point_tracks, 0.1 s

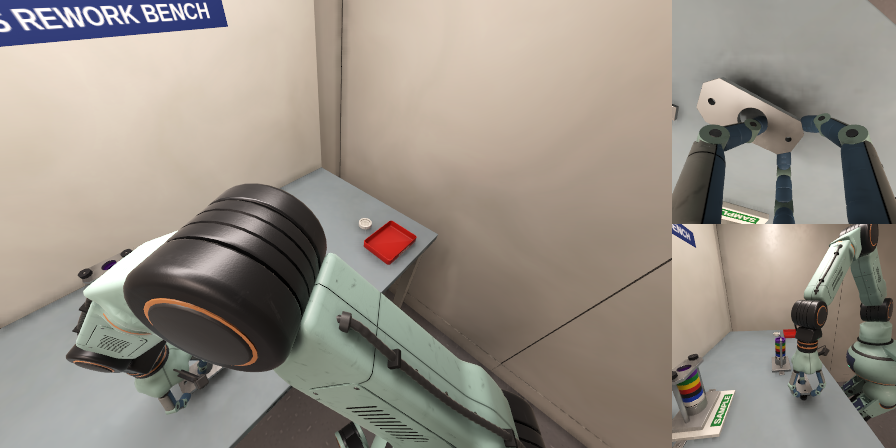R -330 349 533, 0 71 71, -73 48 -49, 40, tips 0 -28 147, 25 14 146, -24 14 146. Base. Camera 1515, 0 -71 -70
0: (159.1, 363.8, 0.448)
1: (200.4, 369.0, 0.548)
2: (172.5, 390.7, 0.518)
3: (0.000, -0.028, 0.147)
4: (0.025, 0.014, 0.146)
5: (-0.024, 0.014, 0.146)
base: (0.000, 0.000, 0.000)

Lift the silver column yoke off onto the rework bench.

0: (163.7, 367.2, 0.461)
1: (199.9, 374.2, 0.557)
2: (179.5, 390.3, 0.534)
3: (0.000, -0.012, 0.141)
4: (0.010, 0.003, 0.139)
5: (-0.009, 0.003, 0.139)
